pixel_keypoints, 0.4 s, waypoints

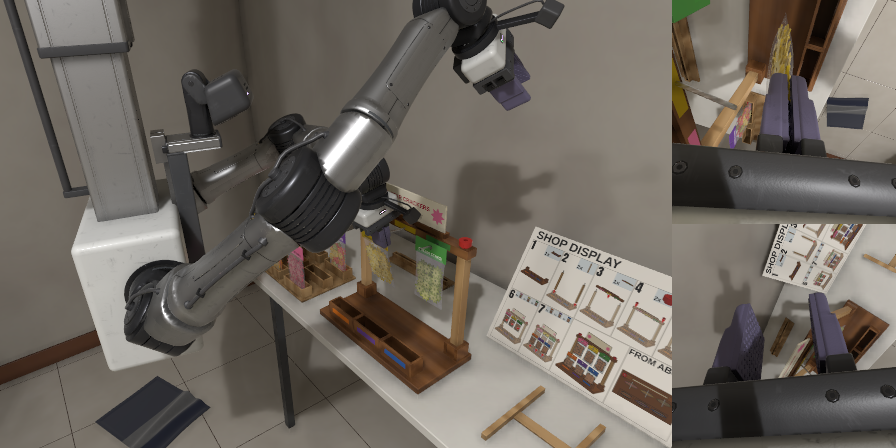R 271 -206 720, 70 51 50, -21 81 -54, 38. L 101 34 1054, 23 80 56, -77 50 -39, 1. Camera 801, -4 -90 -44

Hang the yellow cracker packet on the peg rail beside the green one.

R633212500 L544453507552521508557516505
